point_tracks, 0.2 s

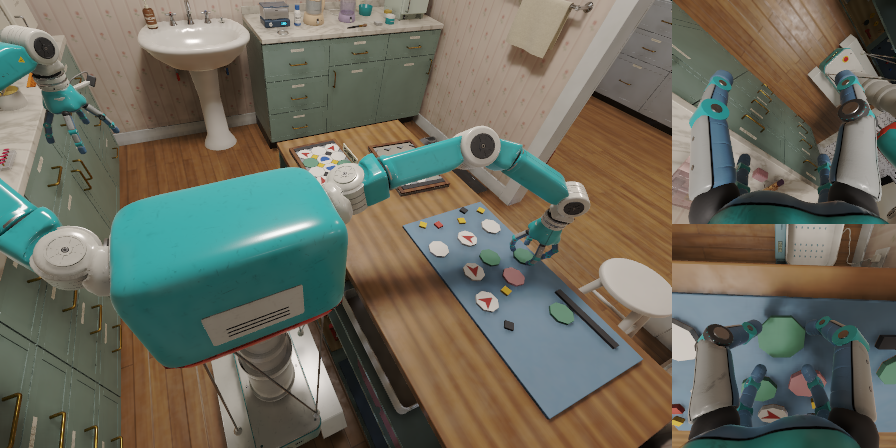R 576 84 955, -6 68 73, -33 68 -66, 66, tips 0 -40 123, 39 0 123, 0 40 123, -40 0 123. L -659 -234 833, -6 68 73, 91 -27 32, 126, tips 0 73 123, 73 0 123, 0 -73 123, -73 0 123. Base. Camera 768, 6 -67 -74
0: (549.5, 223.7, 0.867)
1: (526.3, 240.8, 0.983)
2: (528.4, 261.8, 0.926)
3: (0.000, -0.040, 0.123)
4: (0.039, 0.000, 0.123)
5: (0.000, 0.040, 0.123)
6: (-0.040, 0.000, 0.123)
10: (55.9, 88.0, 0.745)
11: (114.3, 128.4, 0.856)
12: (49.3, 138.4, 0.809)
13: (0.000, 0.073, 0.123)
14: (0.073, 0.000, 0.123)
15: (0.000, -0.073, 0.123)
16: (-0.073, 0.000, 0.123)
base: (0.000, 0.000, 0.000)

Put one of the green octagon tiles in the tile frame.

0: (547.1, 224.6, 0.877)
1: (524.6, 241.5, 0.993)
2: (526.3, 262.2, 0.936)
10: (56.0, 87.9, 0.745)
11: (114.4, 128.4, 0.856)
12: (49.4, 138.4, 0.810)
